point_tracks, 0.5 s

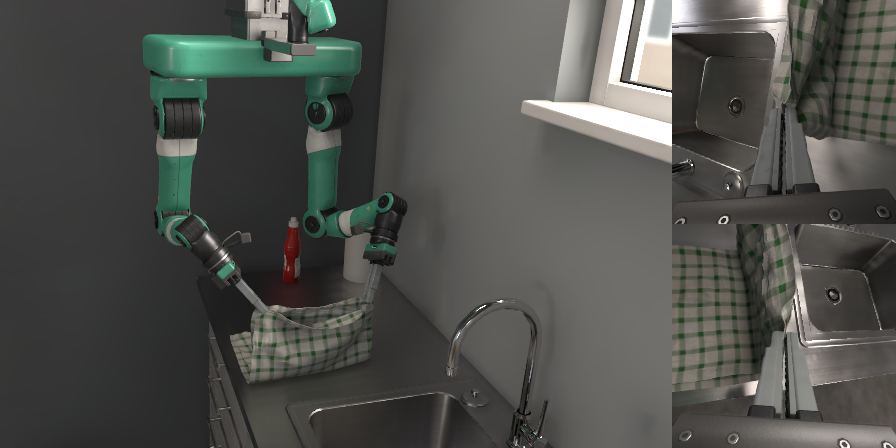R -172 198 1621, 64 75 17, 14 11 -98, 3. L 78 184 1699, -27 94 -22, -55 4 83, 3. Base. Camera 927, 6 -94 -33
0: (227.2, 269.9, 1.600)
1: (261.4, 306.3, 1.632)
2: (261.7, 308.5, 1.610)
10: (378.8, 251.5, 1.726)
11: (363.8, 297.4, 1.709)
12: (369.2, 297.8, 1.690)
base: (0.000, 0.000, 0.000)

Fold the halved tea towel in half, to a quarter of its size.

0: (228.4, 270.7, 1.584)
1: (263.3, 307.7, 1.611)
2: (263.2, 309.8, 1.591)
10: (382.9, 252.0, 1.708)
11: (367.3, 298.2, 1.688)
12: (372.4, 298.7, 1.671)
